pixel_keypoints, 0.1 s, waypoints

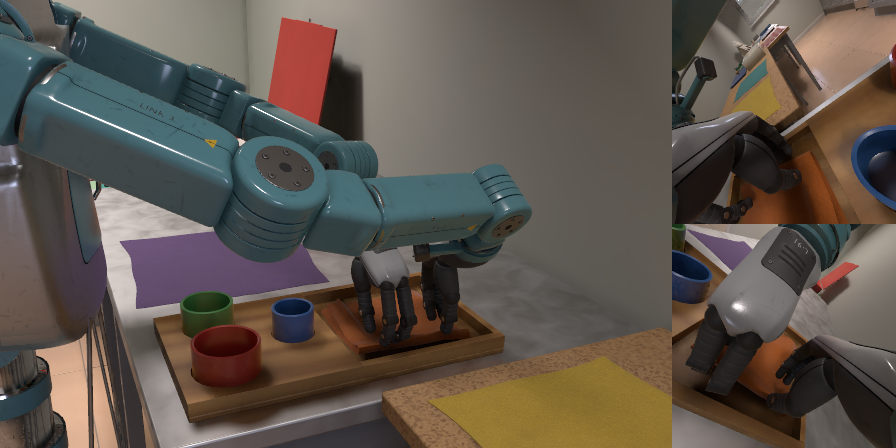R 141 126 1013, 0 94 34, -22 -33 92, 24, tips 15 27 124, 21 66 125, 4 67 125. L 56 137 980, 1 94 34, -53 -28 80, 25, tips 15 -27 124, 21 -67 125, 4 -66 125. Base. Camera 498, 0 -94 -34

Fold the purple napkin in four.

R610497491612635489600612493t500499500i500501500m500501500 L545499485533619488555640484t500501500i500499500m500499501 B500500500
